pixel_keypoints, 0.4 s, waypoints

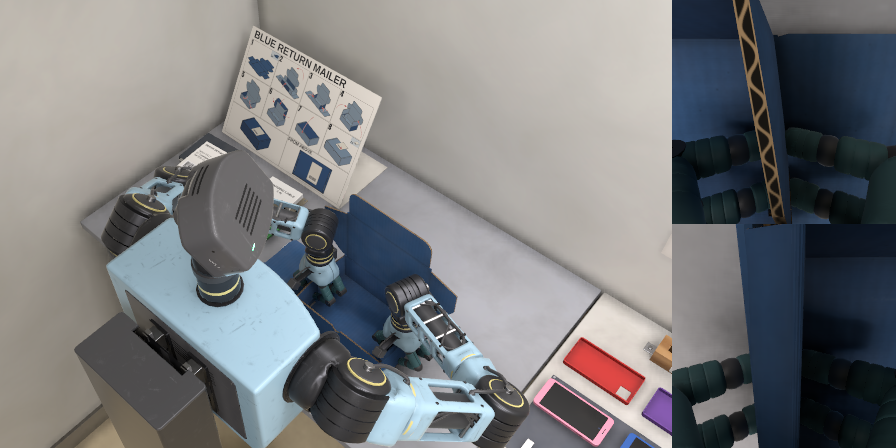R 141 281 1599, 3 66 75, -73 -50 46, 9, tips 19 -11 109, 19 14 109, -19 14 109, -19 -12 108. L -38 159 1707, -3 67 75, -73 -52 44, 0, tips 18 6 106, 19 -7 106, -19 -5 106, -19 7 106. Base. Camera 1410, 0 -64 -77

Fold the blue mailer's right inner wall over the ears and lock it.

R568648500568700501561691499t500505496i500492495m500492495r500507496 L483556503478601503484609503t500491494i500515488m500516488r500486490 B500500500
